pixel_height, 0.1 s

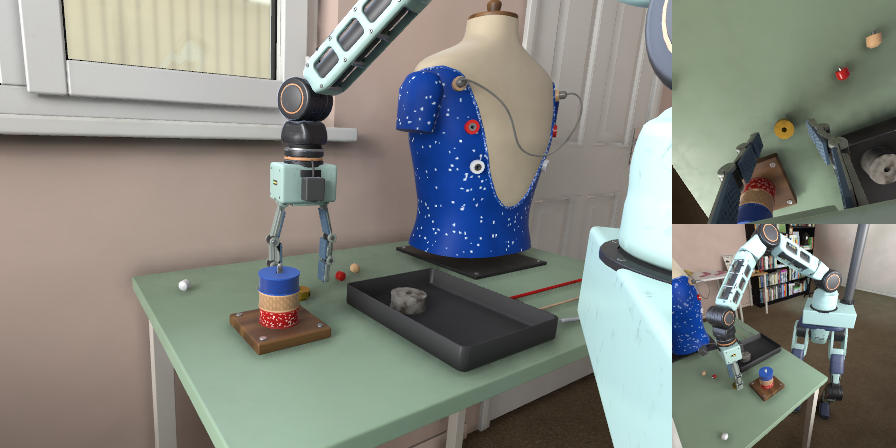R -51 238 726, 0 100 0, 90 0 44, 72. Base. Camera 286, 1 21 98, 100 -4 0

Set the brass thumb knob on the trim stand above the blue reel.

R300276039500500500476 B500500500
